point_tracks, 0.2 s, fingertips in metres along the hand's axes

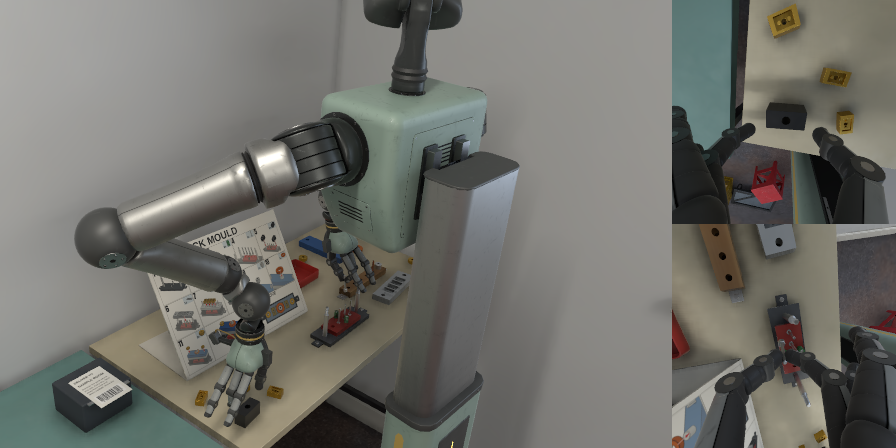R 23 142 1736, 13 90 41, 74 19 -64, 0, tips 0 -10 145, 23 79 145, 0 8 146, -23 83 143. L -190 365 1383, -9 90 42, 48 -33 81, 66, tips 0 43 145, 23 -102 129, 0 -41 147, -23 -98 133. Base. Camera 1018, 8 -90 -44
0: (337.8, 236.0, 1.686)
1: (340.7, 274.8, 1.742)
2: (346.2, 276.6, 1.729)
3 thumb: (0.000, -0.010, 0.145)
4 index: (0.023, 0.079, 0.145)
5 middle: (0.000, 0.008, 0.146)
6 ring: (-0.023, 0.083, 0.143)
10: (248.4, 347.1, 1.333)
11: (258.3, 382.5, 1.418)
12: (234.4, 404.3, 1.348)
13 thumb: (0.000, 0.043, 0.145)
14 index: (0.023, -0.102, 0.129)
15 middle: (0.000, -0.041, 0.147)
16 ring: (-0.023, -0.098, 0.133)
base: (0.000, 0.000, 0.000)

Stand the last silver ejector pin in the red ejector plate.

0: (328.6, 240.8, 1.639)
1: (333.6, 280.5, 1.694)
2: (338.9, 282.4, 1.681)
3 thumb: (0.000, 0.001, 0.140)
4 index: (0.023, 0.078, 0.146)
5 middle: (0.000, -0.008, 0.138)
6 ring: (-0.023, 0.088, 0.140)
10: (248.1, 347.3, 1.332)
11: (258.2, 382.6, 1.418)
12: (234.0, 404.6, 1.347)
13 thumb: (0.000, 0.044, 0.145)
16 ring: (-0.023, -0.102, 0.129)
